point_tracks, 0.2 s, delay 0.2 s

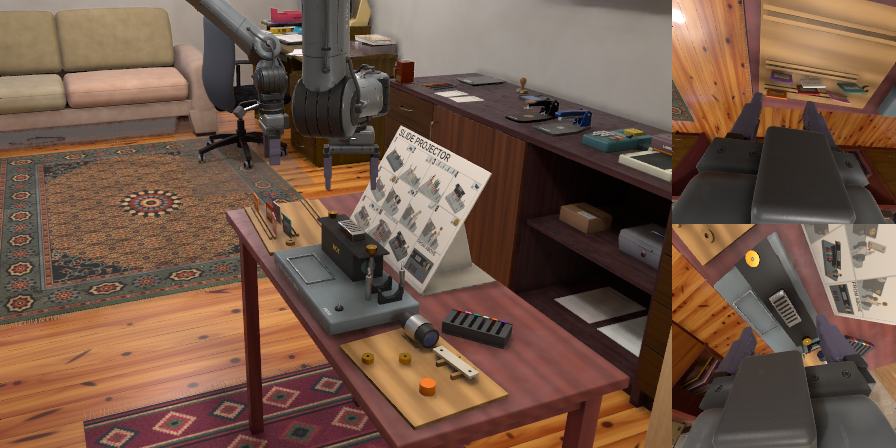R 32 -90 1484, -1 92 40, 100 0 2, 88. L -173 -181 1834, -1 92 39, 29 37 -88, 59. Base. Camera 718, 1 -92 -39
0: (350.5, 128.5, 1.437)
1: (325.1, 181.9, 1.483)
2: (374.2, 181.8, 1.485)
10: (269.9, 112.2, 1.787)
11: (274.2, 160.2, 1.799)
12: (268.1, 151.9, 1.869)
base: (0.000, 0.000, 0.000)

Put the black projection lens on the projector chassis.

0: (361.5, 137.1, 1.394)
1: (336.3, 194.5, 1.426)
2: (383.9, 189.2, 1.457)
10: (269.9, 112.2, 1.787)
11: (274.2, 160.2, 1.799)
12: (268.2, 151.8, 1.869)
